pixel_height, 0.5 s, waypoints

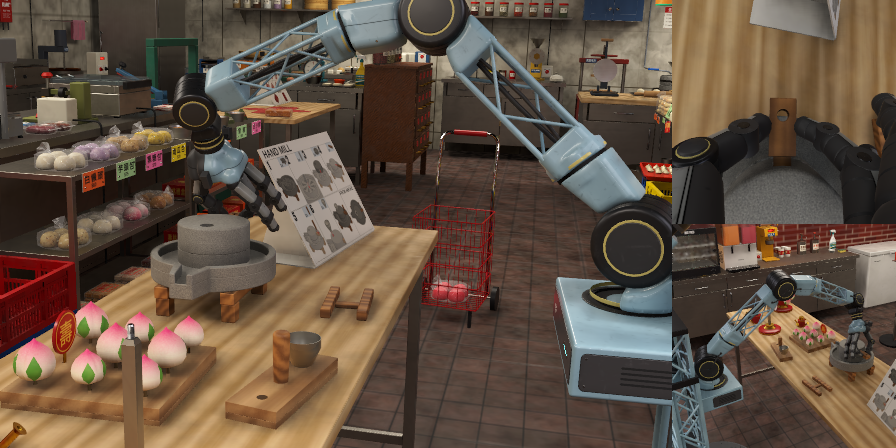R -204 374 1709, 19 86 48, 96 -6 -27, 21, tips 0 -25 175, 30 95 177, 0 20 178, -30 95 176. Camera 539, 1 22 97, 100 -3 0

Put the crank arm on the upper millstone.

R229213164500500500485t500524490i500499500m500463480r500500500
